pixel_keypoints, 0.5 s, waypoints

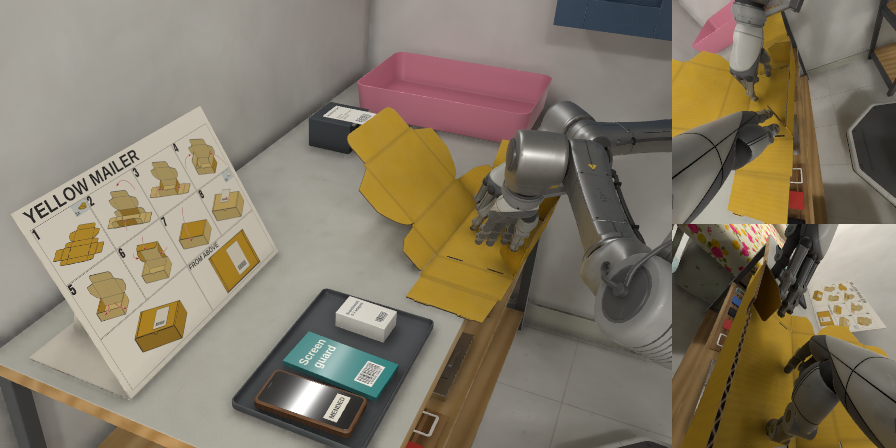R 311 -11 1411, -24 66 71, -81 27 -53, 49, tips 11 6 133, 16 96 135, 7 47 80, -11 44 72. L 300 77 1183, -1 98 22, 6 22 -97, 40, tips 30 -105 101, 28 -155 105, 5 -166 110, -19 -157 105. Base. Camera 1512, 2 -85 -52

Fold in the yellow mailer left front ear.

R677432502666488504640503502t500499501i502504500m500500500r499500500 L678450471685565475667547479t500500499i501500500m500500501r500501501 B500500500
